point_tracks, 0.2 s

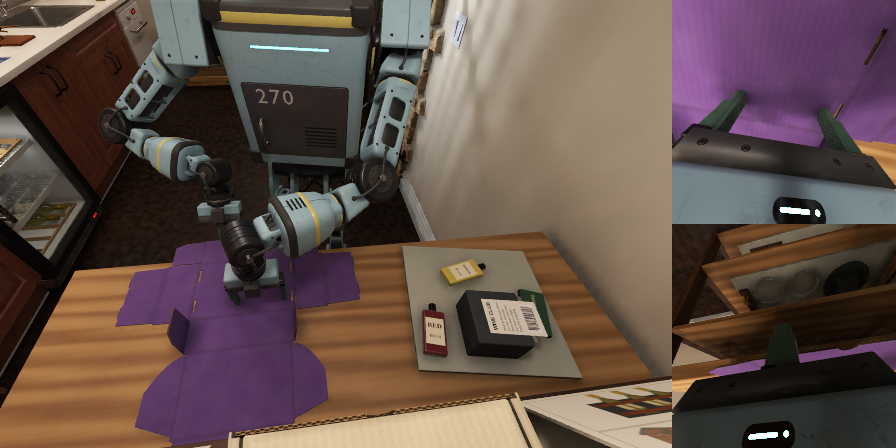R -325 56 883, 3 94 33, 99 -7 13, 0. L -183 177 726, -2 67 74, 99 -9 11, 100. Base. Camera 1495, 2 -67 -74
0: (218.5, 202.7, 0.843)
1: (221.2, 242.4, 0.882)
2: (228.3, 241.8, 0.884)
10: (250.0, 268.4, 0.638)
11: (284.2, 293.3, 0.733)
12: (234.0, 299.0, 0.720)
base: (0.000, 0.000, 0.000)

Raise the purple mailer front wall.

0: (218.0, 203.2, 0.841)
1: (220.7, 242.9, 0.879)
2: (227.9, 242.4, 0.882)
10: (250.9, 270.7, 0.643)
11: (285.0, 295.0, 0.739)
12: (235.0, 300.7, 0.726)
